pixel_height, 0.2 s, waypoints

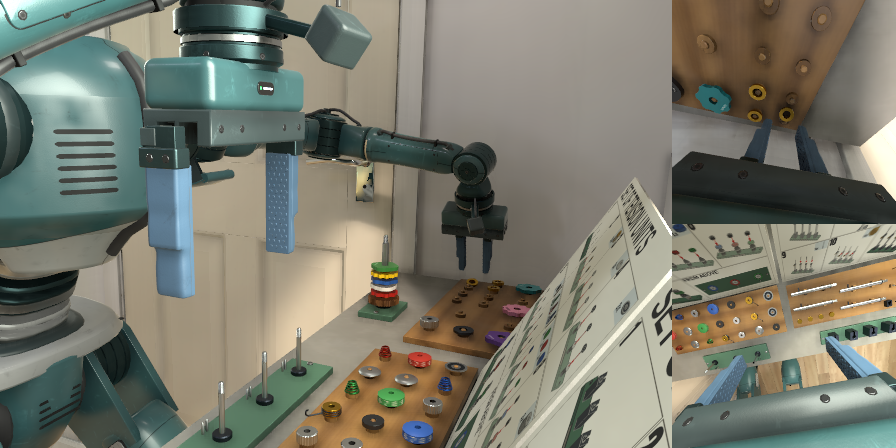R -65 91 370, 0 100 0, -41 0 -91, 110. L 268 273 1053, 13 94 32, -91 -1 41, 34. Base. Camera 326, 0 19 98, 100 -2 0

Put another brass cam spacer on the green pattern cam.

R234252235 L473265049500500500500 B500500500
